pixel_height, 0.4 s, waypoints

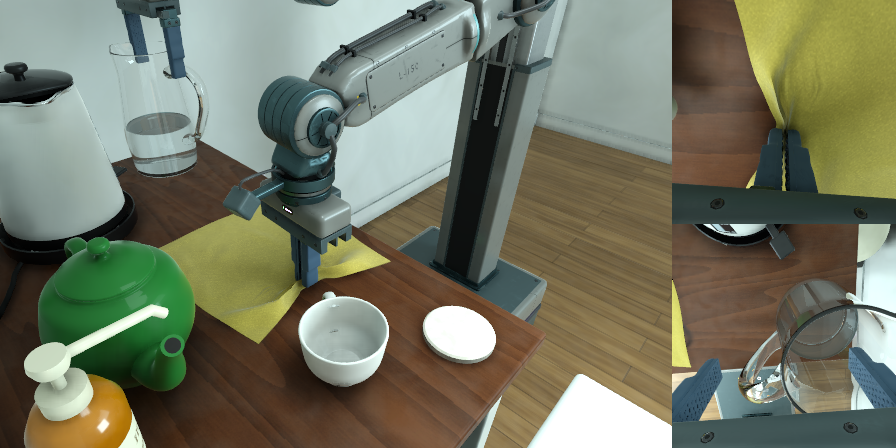R -279 195 740, 0 100 0, -71 0 71, 110. L -33 378 445, 0 100 0, -68 0 73, 3. Camera 392, 1 56 83, 100 -1 0

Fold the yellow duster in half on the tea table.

R157061198 L284235044494500492501
